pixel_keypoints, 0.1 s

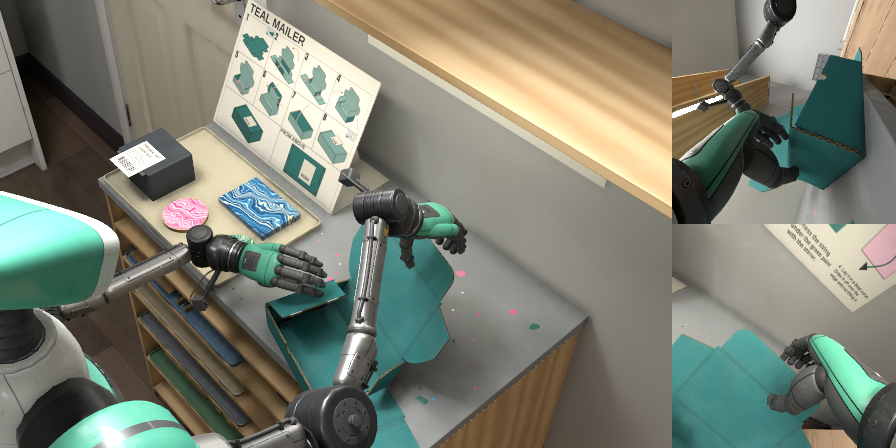R 152 45 1473, 7 67 74, 79 -49 37, 57, tips 15 11 125, 21 82 125, 4 83 125, -12 84 122, -28 85 110. L -44 116 1575, 90 32 30, -33 2 94, 44, tips 15 -17 125, 21 -76 126, 4 -76 125, -13 -77 121, -27 -79 109. Base. Camera 2083, 1 -71 -70

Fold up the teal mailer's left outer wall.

R583476504565567503602531504t500500500i500500500m500499500r500500500 L414565501471594500480597503t501499499i501506500m501501499r500500500l500500500 B500500500
